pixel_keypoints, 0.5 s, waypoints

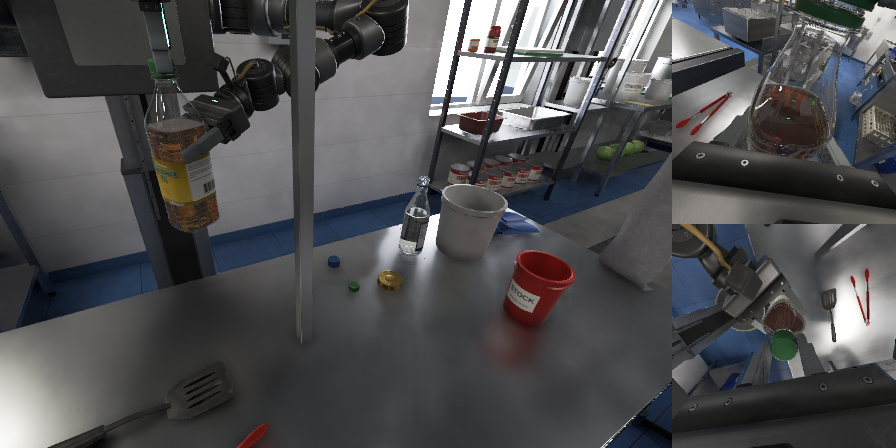R -254 -238 480, -4 85 53, 45 49 -75, 35. L -266 -125 541, -56 69 -45, -81 -34 48, 75. Camera 533, 5 -85 -52

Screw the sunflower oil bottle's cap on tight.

R305121504334256499318260504 L391326502325375496355392506
